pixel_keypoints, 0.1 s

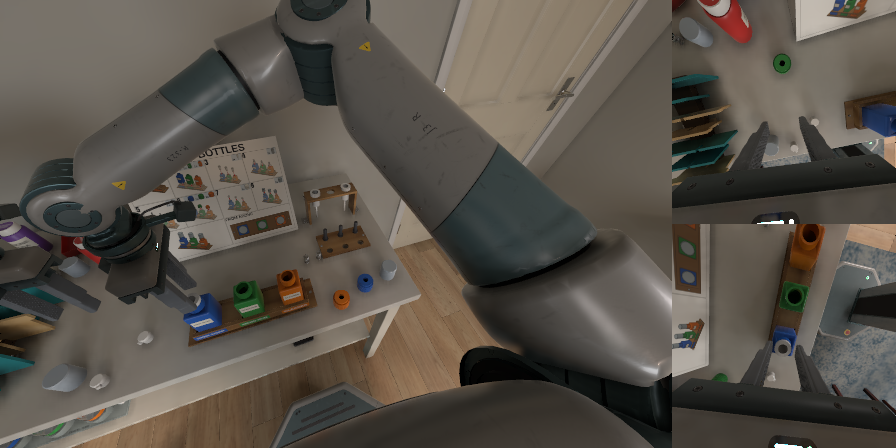R -297 143 449, -1 67 74, 39 69 -62, 42. L -532 171 452, -1 67 74, 97 -18 17, 56. Base. Camera 1382, 1 -67 -74

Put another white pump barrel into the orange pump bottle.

R331528423366565442367607436 L206559536282599529241612529 B500500500
